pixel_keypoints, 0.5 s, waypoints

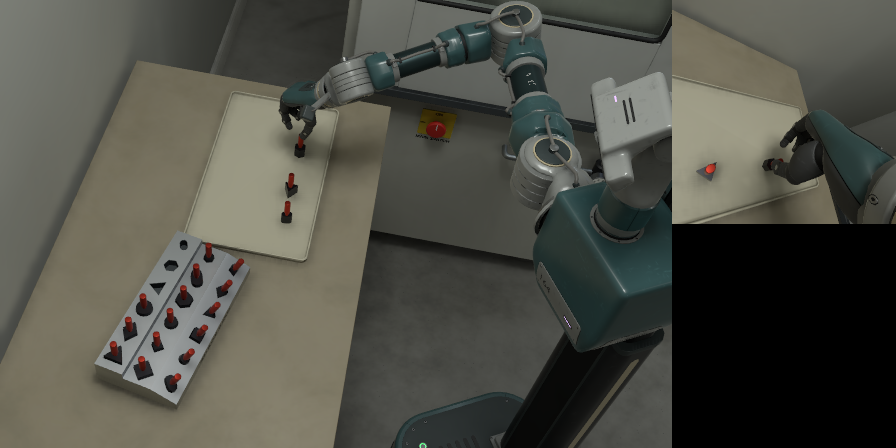R -82 -196 1809, -11 61 79, -77 -55 32, 12, tips 15 28 125, 15 66 125, 7 44 74, -10 40 66, -21 40 59. Base. Camera 2213, 10 -61 -79

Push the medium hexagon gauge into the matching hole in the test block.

R469291512469358513460348512t500500500i500500500m500500500r500499500l500500500 B500500500
